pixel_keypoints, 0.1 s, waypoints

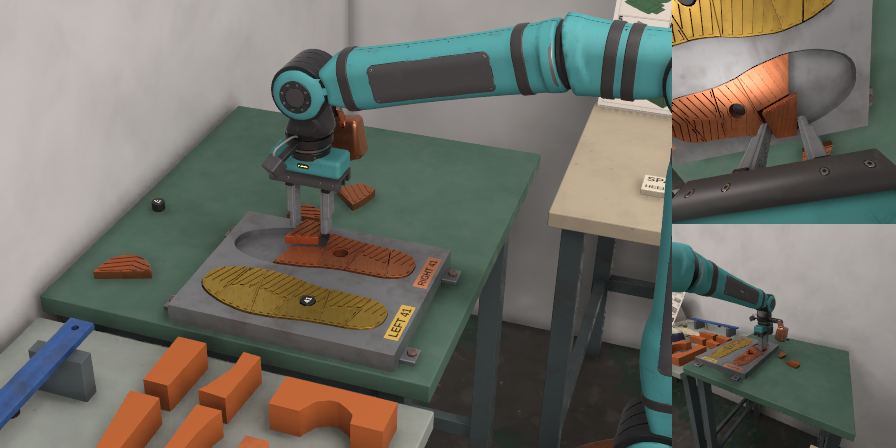R -38 -4 1685, 1 85 52, -93 -19 32, 38. Camera 930, -1 -85 -52

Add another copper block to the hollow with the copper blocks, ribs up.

R473392501481499505467495498
